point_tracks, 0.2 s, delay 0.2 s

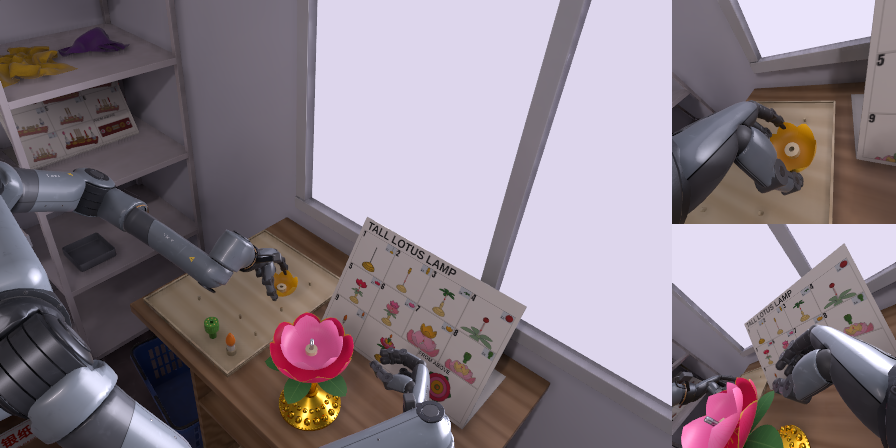R 90 269 1061, -70 -24 67, 70 -40 59, 12, tips 17 32 123, 25 61 124, 6 61 124, -13 40 67. L -146 148 1347, 25 81 54, -10 57 -81, 48, tips 17 -5 123, 28 -96 125, 6 -44 65, -13 -41 58. Base. Camera 1034, 5 -80 -60
0: (431.4, 388.2, 0.981)
1: (375.5, 365.4, 1.052)
2: (386.2, 356.3, 1.071)
3: (0.017, 0.032, 0.123)
4: (0.025, 0.061, 0.124)
5: (0.006, 0.061, 0.124)
6: (-0.013, 0.040, 0.067)
10: (260.5, 244.7, 1.283)
11: (273.5, 292.0, 1.319)
12: (278.7, 273.8, 1.375)
13: (0.017, -0.005, 0.123)
14: (0.028, -0.096, 0.125)
15: (0.006, -0.044, 0.065)
16: (-0.013, -0.041, 0.058)
base: (0.000, 0.000, 0.000)

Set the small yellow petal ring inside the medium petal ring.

0: (431.3, 388.4, 0.981)
1: (375.4, 365.5, 1.052)
2: (386.1, 356.4, 1.070)
4: (0.024, 0.061, 0.125)
5: (0.006, 0.061, 0.125)
6: (-0.013, 0.040, 0.066)
10: (261.2, 237.3, 1.251)
11: (275.2, 283.8, 1.294)
12: (279.6, 269.3, 1.338)
13: (0.018, -0.011, 0.122)
14: (0.028, -0.087, 0.126)
